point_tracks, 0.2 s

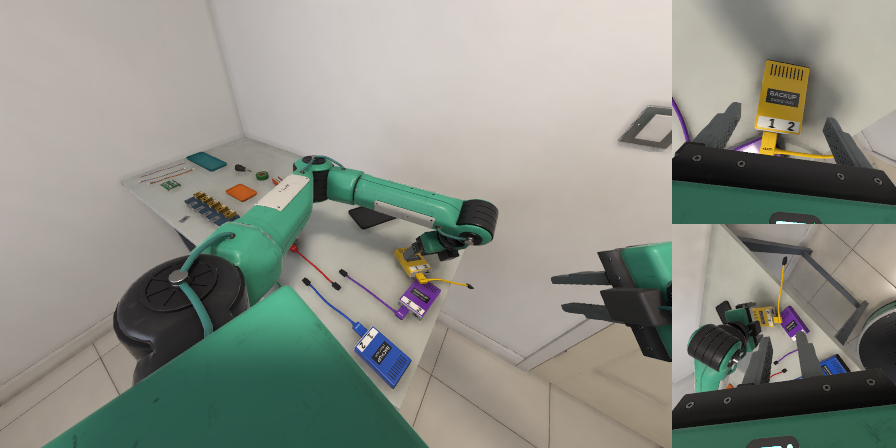R 336 100 321, 0 24 97, 17 96 -23, 28. L 250 81 634, -12 40 91, 97 -12 19, 98. Camera 576, 0 -75 -66
0: (703.6, 300.8, 0.204)
1: (562.8, 275.4, 0.326)
2: (576.9, 310.2, 0.315)
10: (447.9, 236.9, 0.525)
11: (441.7, 248.6, 0.645)
12: (404.2, 254.7, 0.623)

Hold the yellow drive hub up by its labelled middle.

0: (703.2, 300.8, 0.204)
1: (562.6, 275.5, 0.327)
2: (576.8, 310.3, 0.315)
10: (446.7, 237.3, 0.529)
11: (440.9, 248.9, 0.649)
12: (403.5, 255.0, 0.627)
